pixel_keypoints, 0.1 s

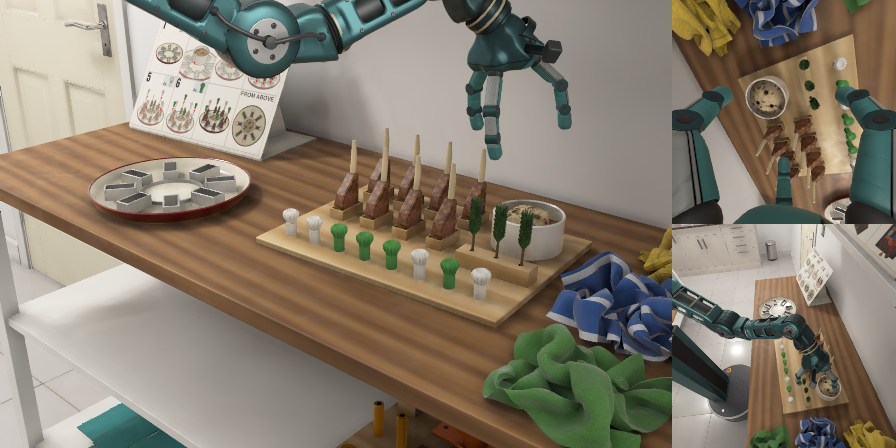R 247 -133 1133, 19 89 41, -98 18 5, 130, tips 0 -73 153, 63 37 153, -63 37 153. Base. Camera 1415, -1 -92 -40

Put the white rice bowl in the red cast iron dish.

R667237508729346508622375507t500500500i500500500m500500500 B541500500
